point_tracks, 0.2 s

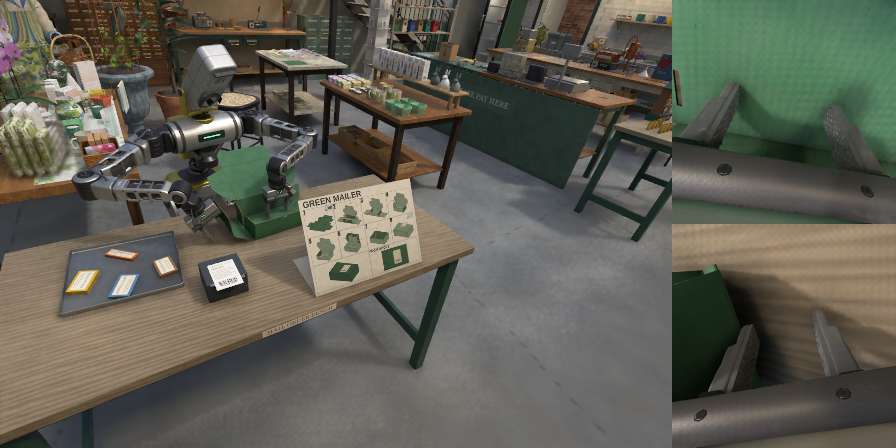R -421 34 1267, 37 65 66, -75 63 -20, 48. L -242 -52 1450, -10 80 59, -80 29 -52, 75. Base. Camera 806, 7 -82 -56
0: (197.0, 209.7, 1.188)
1: (225.6, 226.4, 1.274)
2: (210.2, 238.3, 1.261)
10: (276.3, 185.3, 1.379)
11: (265.9, 213.6, 1.426)
12: (286.4, 207.3, 1.475)
base: (0.000, 0.000, 0.000)

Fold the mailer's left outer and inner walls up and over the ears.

0: (197.1, 209.9, 1.195)
1: (228.9, 223.1, 1.276)
2: (215.1, 236.5, 1.270)
10: (276.4, 188.1, 1.385)
11: (265.9, 216.0, 1.433)
12: (286.4, 209.6, 1.482)
